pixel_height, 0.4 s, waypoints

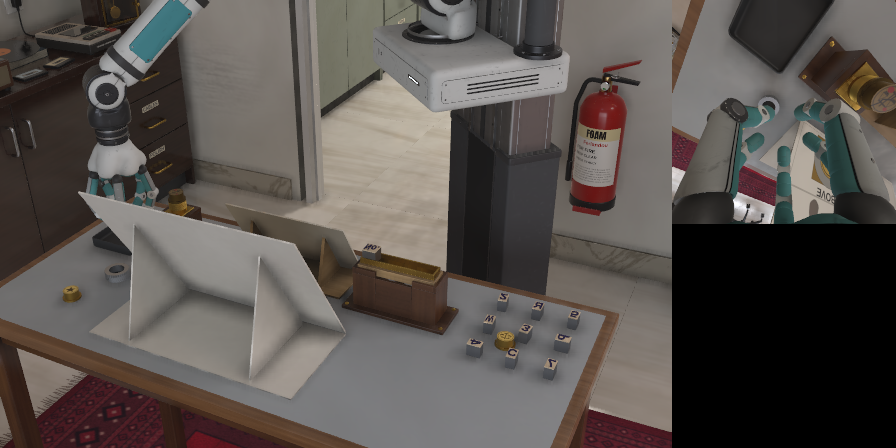R -434 745 1426, -1 100 0, 72 1 -69, 48, tips 0 -32 147, 31 -10 146, 19 26 146, -19 26 147, -33 -11 147. Base. Camera 880, -2 48 88, 100 3 0

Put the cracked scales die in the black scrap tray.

R159181171500514499495t500502499i496501499m499499500r503497499l505501499 B500500500
